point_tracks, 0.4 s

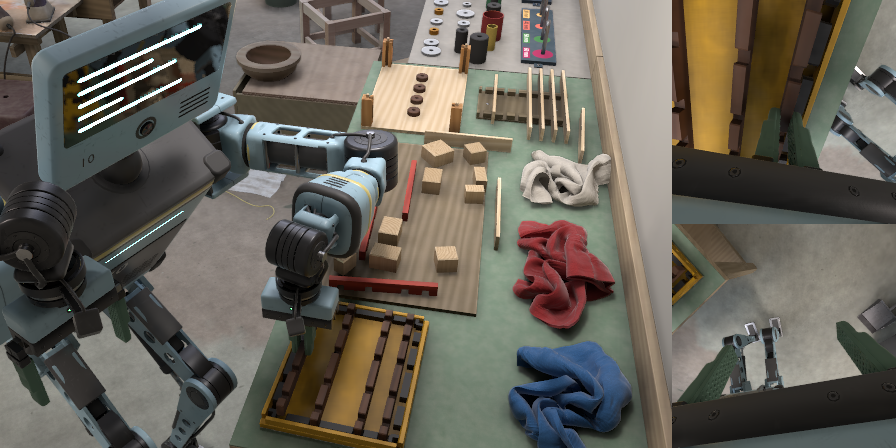R -304 165 853, 1 78 62, -60 50 -62, 110. L -54 197 1156, 1 78 63, -97 -14 20, 10. Base. Camera 930, -1 -78 -62
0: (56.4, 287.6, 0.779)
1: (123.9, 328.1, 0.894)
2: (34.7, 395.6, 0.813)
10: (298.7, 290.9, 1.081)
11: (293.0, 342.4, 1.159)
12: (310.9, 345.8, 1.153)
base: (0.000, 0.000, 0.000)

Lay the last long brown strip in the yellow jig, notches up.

0: (56.5, 287.6, 0.779)
1: (124.0, 328.0, 0.894)
2: (34.7, 395.6, 0.813)
10: (299.3, 297.7, 1.089)
11: (296.4, 348.8, 1.166)
12: (308.3, 351.1, 1.162)
